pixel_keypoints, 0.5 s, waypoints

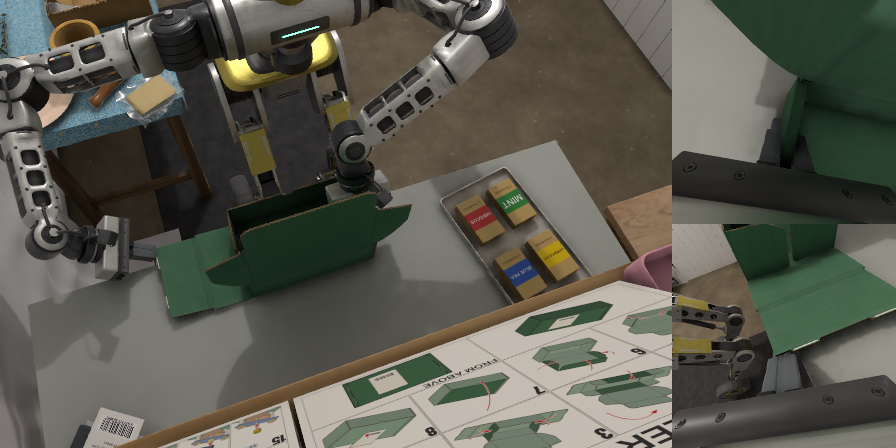R -343 61 1101, 77 16 61, 14 90 -42, 0. L 56 18 1093, 14 76 63, -94 31 -16, 9. Base. Camera 1821, 1 -43 -90

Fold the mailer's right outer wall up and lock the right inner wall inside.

R264498432330507437330525434 L519441515522516513531511512 B500500500
